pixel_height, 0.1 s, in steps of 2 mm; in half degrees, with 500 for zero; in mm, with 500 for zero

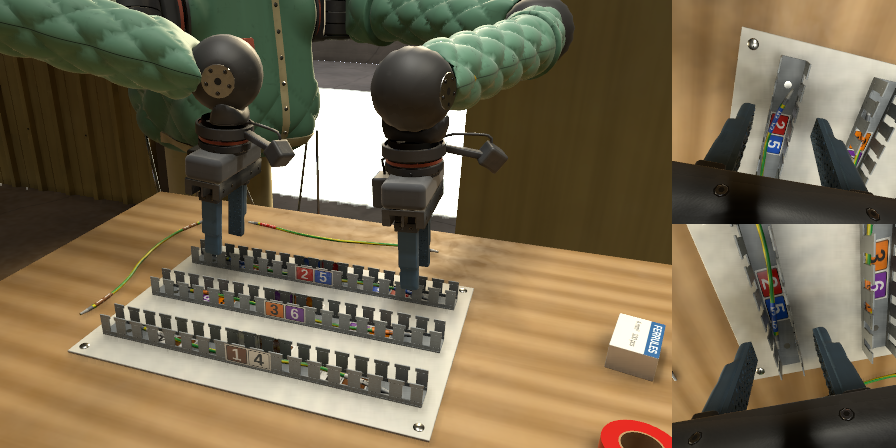R -141 330 724, -7 100 3, -33 0 -94, 50. L 97 331 639, 7 100 -2, -33 1 -94, 50. Camera 1177, 0 40 92, 100 -1 0

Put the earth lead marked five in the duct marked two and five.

R223214438500500500500 L416243438500500500500
